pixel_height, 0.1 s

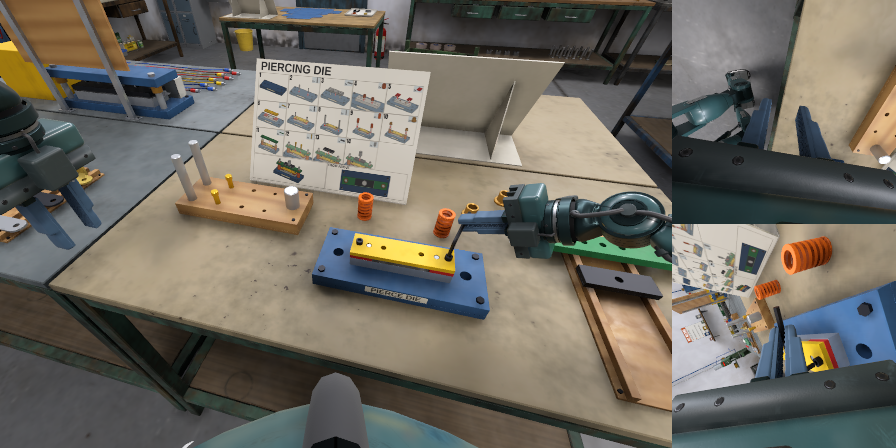R 235 368 398, -69 50 52, 41 86 -29, 5. L -331 268 279, -1 100 -1, 27 1 96, 30. Base. Head 0 43. Camera 480, 0 68 73, 100 0 0

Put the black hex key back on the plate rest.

R468220116500501500495 L074228212 B500500500
